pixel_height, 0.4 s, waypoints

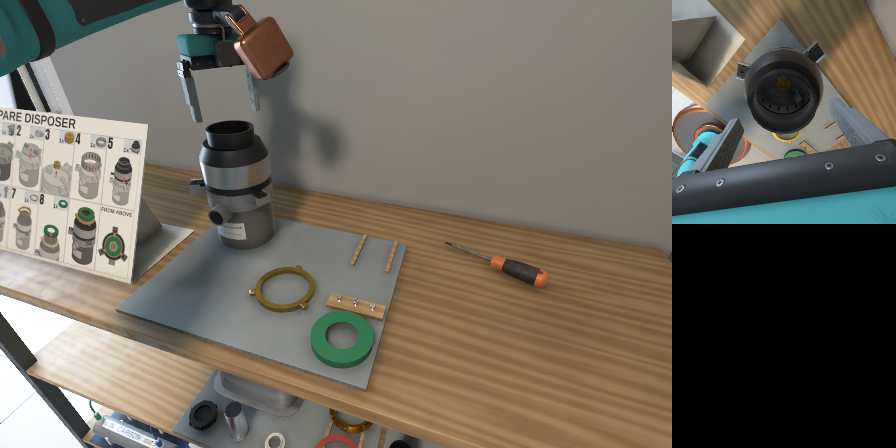R -199 171 640, 0 100 0, 75 0 66, 103. Base. Camera 461, 0 55 83, 100 0 0

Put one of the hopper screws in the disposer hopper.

R250117290501500500460
